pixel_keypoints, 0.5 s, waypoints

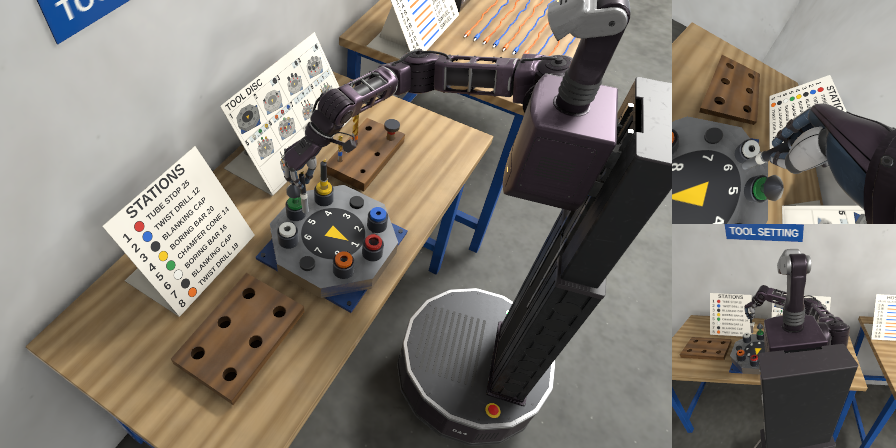R -80 -100 1283, 0 61 79, -89 37 -28, 6, tips 13 28 105, 20 46 106, 5 47 105, -9 35 47, -18 34 43. Base. Camera 1997, 1 -61 -79

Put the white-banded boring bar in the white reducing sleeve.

R444405505450457504444461505t501511497i498494498m500495498r500499501l500500500 B500500500
